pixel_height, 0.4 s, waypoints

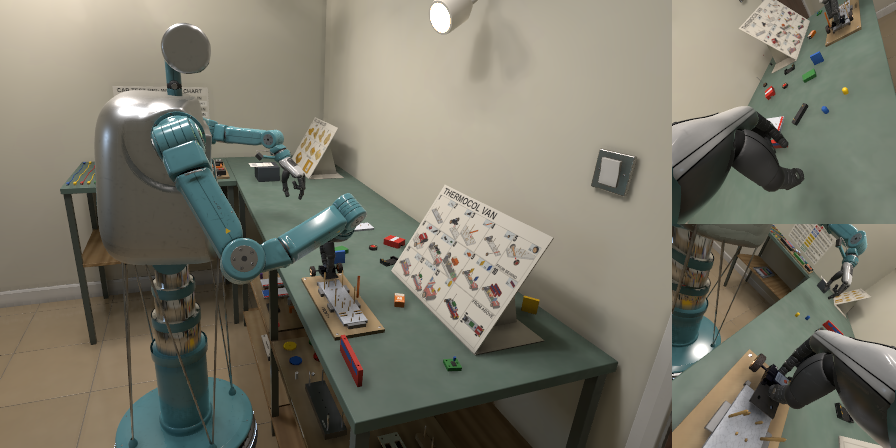R -3 542 1119, 0 100 1, -32 0 95, 8, tips 15 31 124, 15 63 125, 6 45 62. L -140 488 1611, 0 100 0, -89 0 45, 24, tips 15 -19 124, 15 -74 126, 6 -44 74. Base. Camera 600, 1 35 94, 100 -4 0

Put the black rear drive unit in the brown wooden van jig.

R326267053495499500492t500507498i501493498m500500501 L293194112500500500501t500500500i500500500m500501500
